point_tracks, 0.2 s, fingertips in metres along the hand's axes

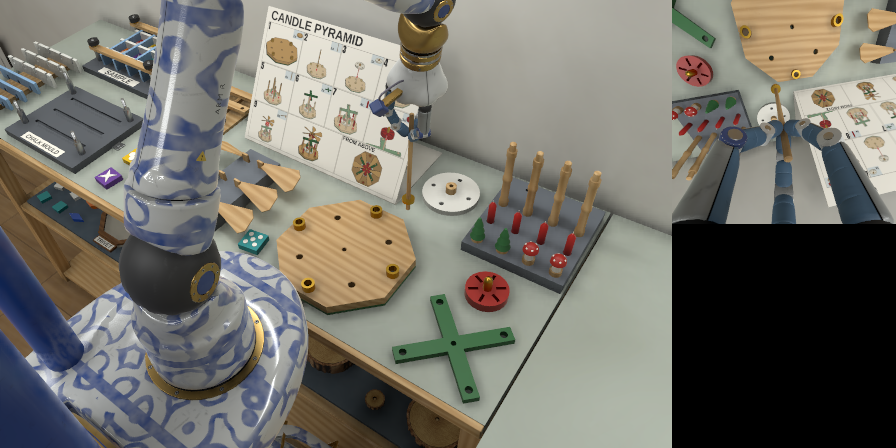R 125 -156 1001, 2 56 83, -29 -79 55, 3, tips 0 -10 146, 8 4 146, -8 4 146. Base. Camera 879, -8 -69 -72
0: (417.0, 73.0, 0.902)
1: (412.7, 133.6, 0.995)
2: (407.8, 124.0, 1.007)
3 thumb: (0.000, -0.010, 0.146)
4 index: (0.008, 0.004, 0.146)
5 middle: (-0.008, 0.004, 0.146)
base: (0.000, 0.000, 0.000)

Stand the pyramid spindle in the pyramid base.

0: (417.0, 73.2, 0.900)
1: (412.3, 133.2, 0.994)
2: (408.1, 124.7, 1.005)
3 thumb: (0.000, -0.001, 0.140)
4 index: (-0.006, -0.003, 0.137)
5 middle: (0.006, -0.003, 0.137)
base: (-0.029, -0.002, -0.003)
